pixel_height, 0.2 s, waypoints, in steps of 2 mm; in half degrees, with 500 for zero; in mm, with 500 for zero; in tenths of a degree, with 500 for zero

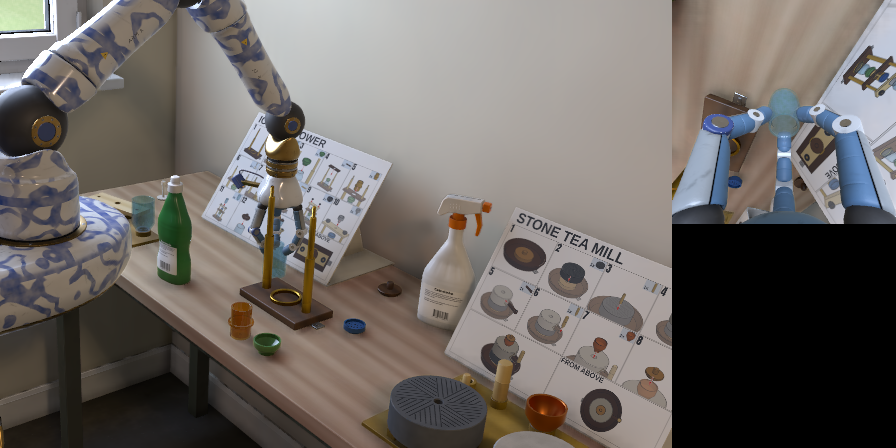R -59 681 1549, 0 100 -1, 80 1 60, 30, tips 0 -24 146, 21 12 146, -18 11 146. Base. Camera 1441, 3 37 93, 100 -8 0

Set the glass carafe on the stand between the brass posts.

R277235391500504500485t500509496i488493495m510494495
